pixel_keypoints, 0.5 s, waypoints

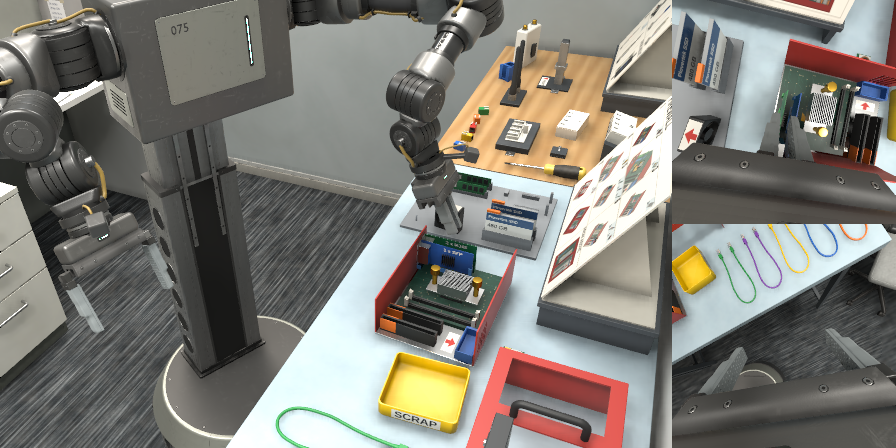R -301 115 930, 38 89 26, -66 45 -60, 110. L 233 3 1253, 41 84 36, -47 53 -71, 12. Base. Camera 857, -3 -81 -58

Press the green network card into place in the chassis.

R258508499332582500257651499 L595428506613512506619499505 B500500500
